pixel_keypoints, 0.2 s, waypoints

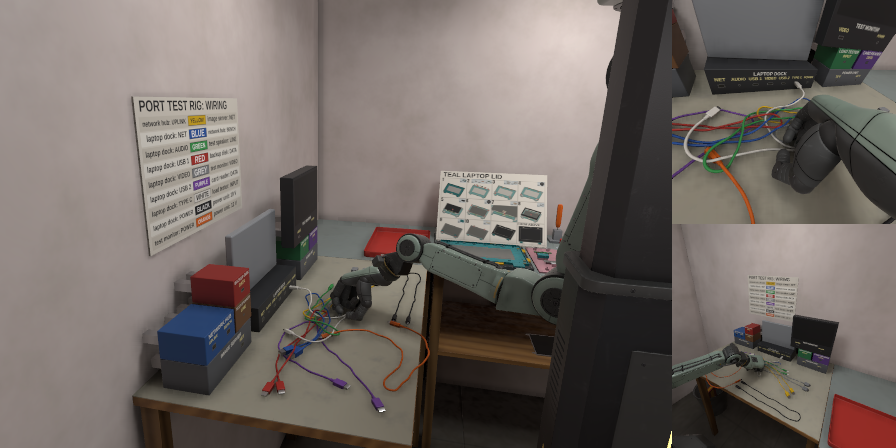R 21 244 1139, -34 94 -2, -63 -22 74, 4, tips 22 39 128, 24 73 130, 8 52 90, -13 48 80. Base. Camera 545, 1 -96 -27

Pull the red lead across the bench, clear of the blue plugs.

R522574500511643498503636503t500500500i500500500m500500500r500500500 B500500500
